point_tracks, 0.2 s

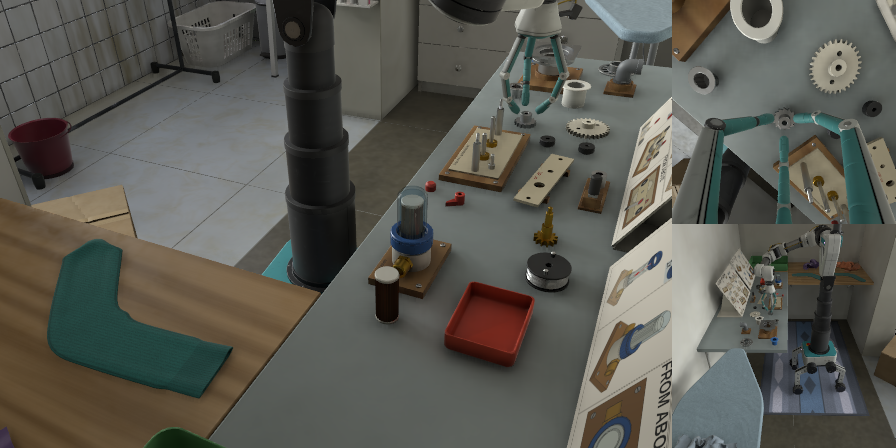R 376 -233 1233, 5 83 56, -12 56 -82, 35, tips 0 -24 199, 20 12 199, -21 12 199. Base. Camera 1377, -5 -83 -56
0: (534.2, 44.3, 1.165)
1: (524.5, 98.9, 1.255)
2: (528.0, 110.3, 1.210)
3: (0.000, -0.024, 0.199)
4: (0.020, 0.012, 0.199)
5: (-0.021, 0.012, 0.199)
base: (0.000, 0.000, 0.000)

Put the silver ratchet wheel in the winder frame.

0: (533.2, 52.7, 1.174)
1: (523.6, 106.4, 1.264)
2: (527.1, 117.9, 1.219)
4: (0.021, 0.012, 0.199)
